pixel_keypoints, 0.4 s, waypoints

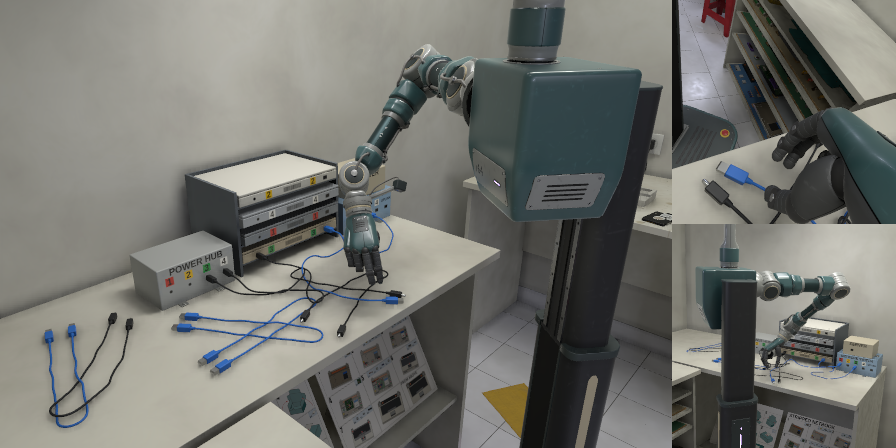R 89 113 1208, 20 91 36, -5 38 -92, 25, tips 15 27 125, 24 66 125, 6 67 125, -10 40 66, -22 39 60. Base. Camera 639, -1 -92 -38

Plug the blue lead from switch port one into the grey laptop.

R544537517552601514553614520t500500500i500500500m500500500r500500500l500500500 B500500500
